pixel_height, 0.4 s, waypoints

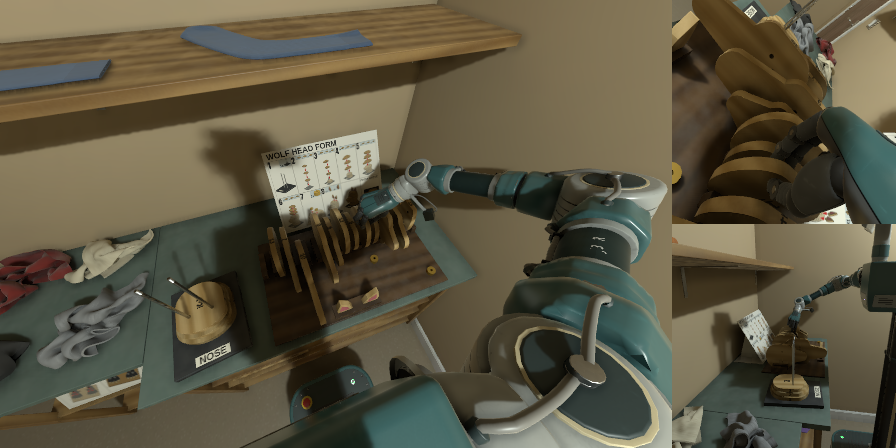R 94 576 429, -20 97 14, -93 -14 -34, 11, tips 15 33 124, 24 58 126, 6 59 125, -10 40 61, -21 40 55. Base. Head -20 53. Camera 719, 0 80 59, 100 0 0

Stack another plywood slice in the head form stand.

R369230143500500499489t502519493i498489496m500491496r500500497l500501497 B500500500 E500500
